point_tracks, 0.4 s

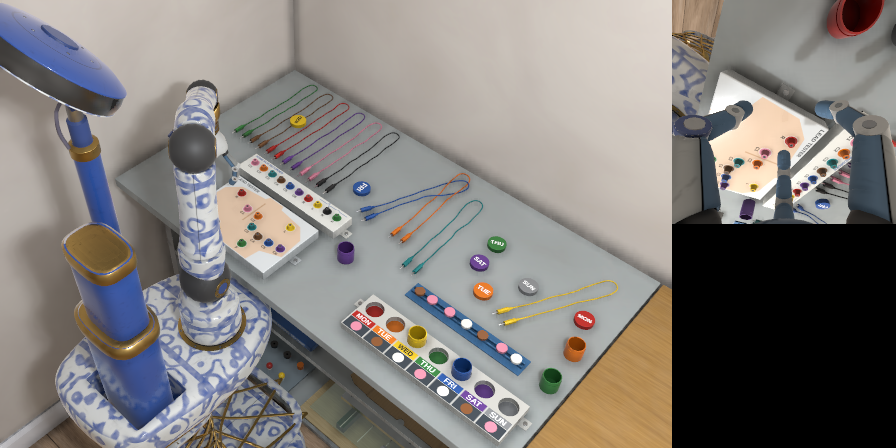R -310 -119 2044, -1 70 71, 68 -52 52, 80, tips 0 -48 146, 41 24 146, -42 24 147. Base. Camera 1487, 2 -69 -73
0: (207.3, 139.1, 1.959)
1: (197.2, 185.9, 2.018)
2: (227.1, 166.5, 2.070)
3: (0.000, -0.048, 0.146)
4: (0.041, 0.024, 0.146)
5: (-0.042, 0.024, 0.147)
base: (0.000, 0.000, 0.000)

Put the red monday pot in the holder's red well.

0: (180.4, 121.0, 2.004)
1: (170.9, 167.0, 2.064)
2: (200.8, 148.5, 2.116)
